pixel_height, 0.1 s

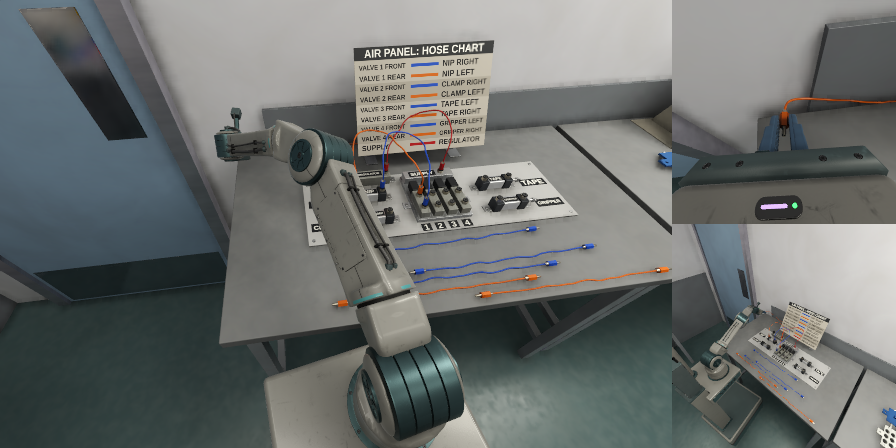R -289 591 839, -6 57 82, 100 -2 8, 13. Base. Camera 656, 0 77 64, 100 0 0

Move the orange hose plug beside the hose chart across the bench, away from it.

R234149066500490500487 B500500500
